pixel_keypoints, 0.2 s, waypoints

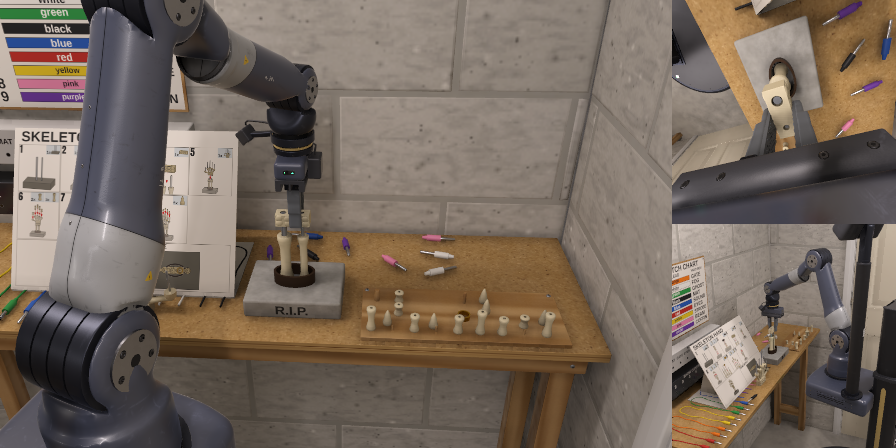R -66 -13 1035, 1 87 49, 7 -49 87, 21. Base. Camera 674, -1 -87 -50

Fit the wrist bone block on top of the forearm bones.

R458404508459505517462497500 B500499500
